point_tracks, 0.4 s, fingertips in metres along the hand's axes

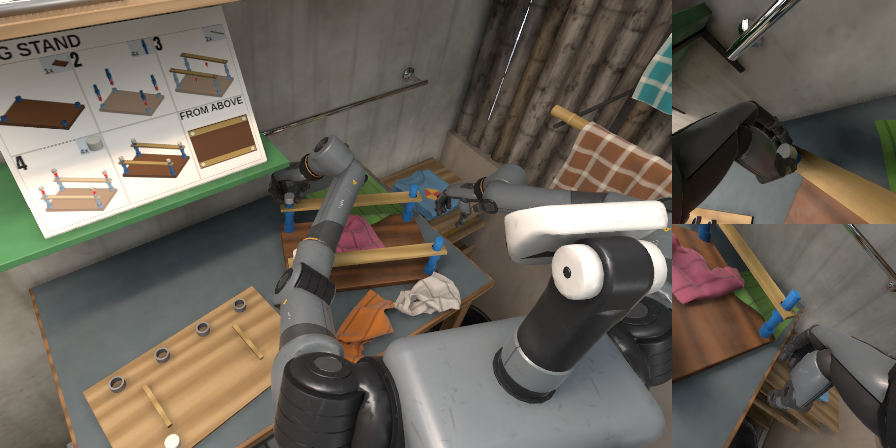R 323 -21 1250, -7 70 71, -63 -59 51, 46, tips 17 16 123, 26 78 124, 6 78 124, -15 78 121. L -122 -76 1164, -13 67 73, 90 39 -19, 20, tips 16 -26 123, 25 -62 125, 6 -63 125, -13 -56 121. Base. Camera 1730, 7 -70 -71
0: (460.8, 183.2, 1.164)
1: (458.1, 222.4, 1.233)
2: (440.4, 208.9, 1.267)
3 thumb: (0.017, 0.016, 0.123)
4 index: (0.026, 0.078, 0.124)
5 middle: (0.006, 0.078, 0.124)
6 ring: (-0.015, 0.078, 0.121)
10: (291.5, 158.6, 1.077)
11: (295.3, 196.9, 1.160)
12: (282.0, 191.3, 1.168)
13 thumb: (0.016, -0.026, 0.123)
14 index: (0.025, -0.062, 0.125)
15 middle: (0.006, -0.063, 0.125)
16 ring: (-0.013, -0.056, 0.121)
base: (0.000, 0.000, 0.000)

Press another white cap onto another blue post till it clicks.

0: (460.6, 183.2, 1.165)
1: (458.0, 222.4, 1.233)
2: (440.3, 208.9, 1.267)
5 middle: (0.006, 0.079, 0.124)
6 ring: (-0.016, 0.079, 0.121)
10: (291.5, 159.0, 1.078)
11: (296.4, 197.8, 1.161)
12: (280.7, 191.1, 1.170)
13 thumb: (0.017, -0.022, 0.123)
14 index: (0.025, -0.066, 0.125)
15 middle: (0.006, -0.067, 0.125)
16 ring: (-0.013, -0.061, 0.121)
